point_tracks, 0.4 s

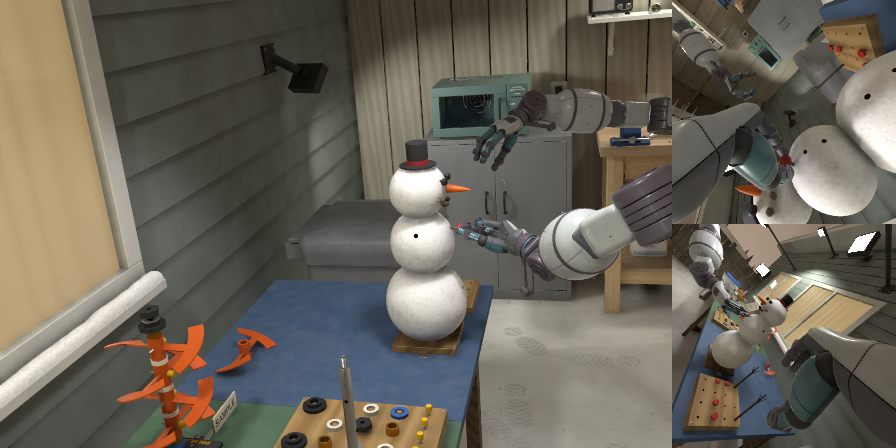R 479 -197 2194, -44 89 12, -60 -20 -77, 78, tips 21 9 153, 30 107 154, 6 107 154. L 328 13 1801, -94 -22 27, -33 34 -88, 7, tips 21 -39 153, 23 -77 155, 9 -56 79. Base. Camera 914, -10 -94 -32
0: (506.2, 125.5, 2.180)
1: (494.7, 164.3, 2.232)
2: (481.1, 155.9, 2.156)
3: (0.021, 0.009, 0.153)
4: (0.030, 0.107, 0.154)
5: (0.006, 0.107, 0.154)
10: (509.6, 238.4, 1.768)
11: (461.7, 229.8, 1.789)
12: (463.6, 226.1, 1.813)
13: (0.021, -0.039, 0.153)
14: (0.023, -0.077, 0.155)
15: (0.009, -0.056, 0.079)
base: (0.000, 0.000, 0.000)

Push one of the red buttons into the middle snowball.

0: (506.3, 125.6, 2.180)
1: (494.8, 164.4, 2.232)
2: (481.2, 156.0, 2.156)
3: (0.021, 0.008, 0.153)
5: (0.006, 0.106, 0.154)
10: (507.6, 238.4, 1.770)
11: (460.1, 229.3, 1.793)
12: (461.4, 226.6, 1.811)
13: (0.022, -0.050, 0.150)
14: (0.025, -0.067, 0.152)
